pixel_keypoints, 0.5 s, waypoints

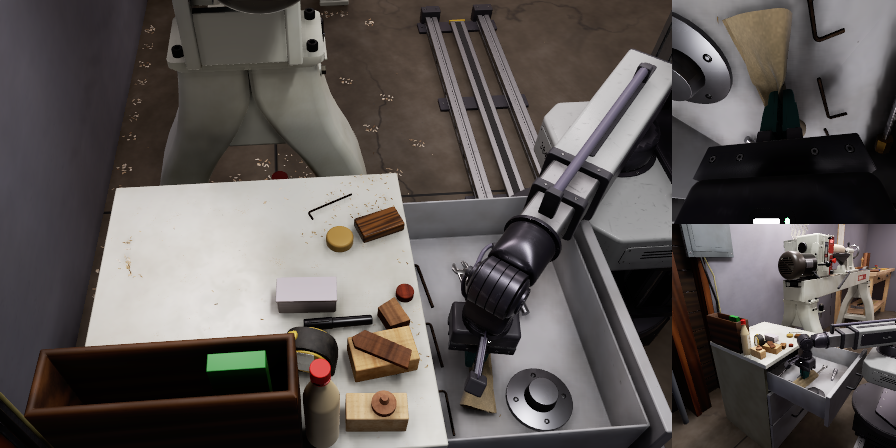R 214 200 972, 0 63 77, -100 -7 6, 3. Base. Camera 1383, 0 -63 -77

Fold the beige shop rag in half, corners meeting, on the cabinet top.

R652624491643686492632684492 B500500500
